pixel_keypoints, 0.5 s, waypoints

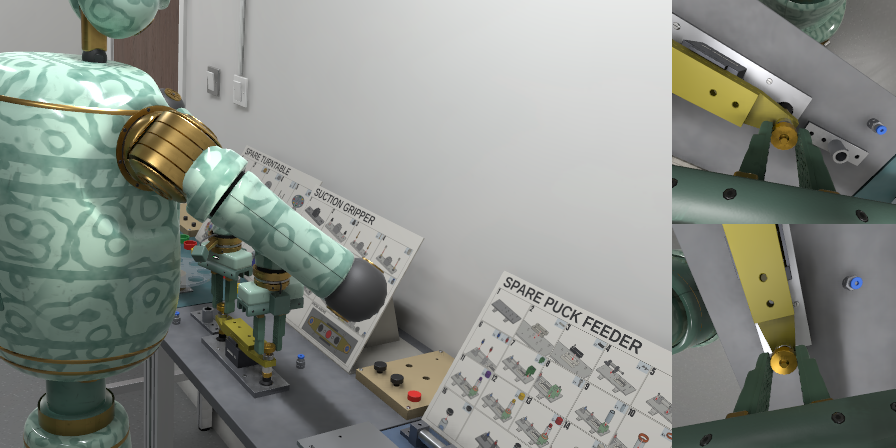R -123 220 1465, -7 95 29, 85 -9 51, 26. L -227 162 1626, -7 95 30, -76 -25 61, 25. Base. Camera 741, 7 -95 -30

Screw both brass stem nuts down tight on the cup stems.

R435590501427679511437683490 L389538501389618498386623503 B500500500
